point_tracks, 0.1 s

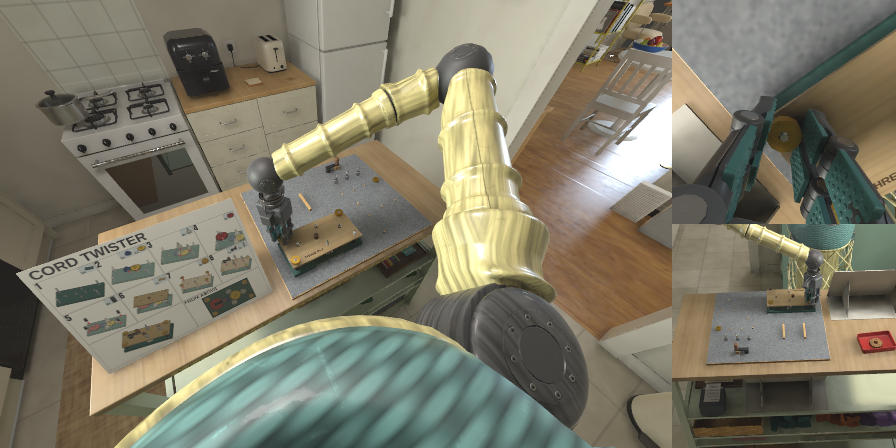R -169 32 766, 0 65 76, 93 28 -24, 25. Base. Head -36 50. Camera 1593, 0 -65 -76
0: (273.6, 206.5, 0.674)
1: (274.7, 231.2, 0.771)
2: (287.4, 235.4, 0.760)
base: (0.000, 0.000, 0.000)
head: (-0.629, 0.868)

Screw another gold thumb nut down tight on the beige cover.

0: (273.3, 206.5, 0.674)
1: (272.6, 230.5, 0.772)
2: (289.0, 236.2, 0.758)
